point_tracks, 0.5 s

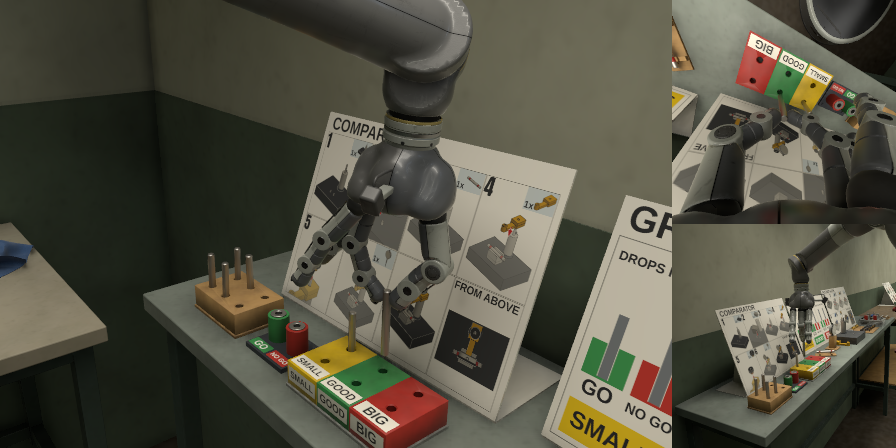R 61 74 745, -10 91 40, -87 -27 42, 5, tips 0 -15 176, 30 99 175, 0 13 178, -30 106 172. Camera 481, 1 -93 -36
0: (401.9, 190.2, 0.698)
1: (397.4, 290.9, 0.740)
2: (378.0, 284.1, 0.750)
3: (0.000, -0.015, 0.176)
4: (0.030, 0.099, 0.175)
5: (0.000, 0.013, 0.178)
6: (-0.030, 0.106, 0.172)

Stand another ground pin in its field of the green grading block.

0: (399.1, 194.9, 0.701)
1: (394.1, 294.3, 0.744)
2: (378.5, 289.0, 0.752)
3: (0.000, -0.008, 0.173)
5: (0.000, 0.001, 0.173)
6: (-0.030, 0.109, 0.170)
